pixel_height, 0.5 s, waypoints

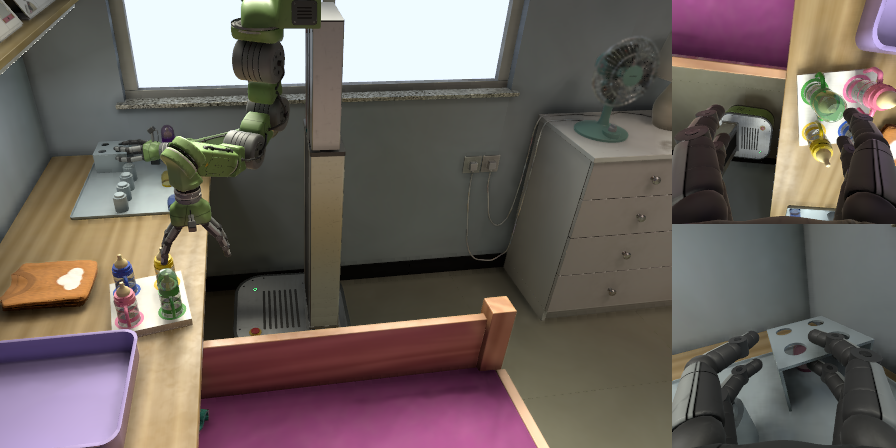R -767 890 1850, -100 6 6, 7 15 99, 54, tips 18 -35 147, 18 35 147, -18 35 147, -18 -35 147. L -318 783 1077, 0 100 0, -97 0 -25, 126, tips 18 74 147, 18 -74 147, -18 -74 147, -18 74 147. Base. Camera 977, 2 54 84, 100 -3 0

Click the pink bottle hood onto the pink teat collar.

R106149086500500500499t500500500i500500500m500500500r500500500 L195251193500500500500 B500500500
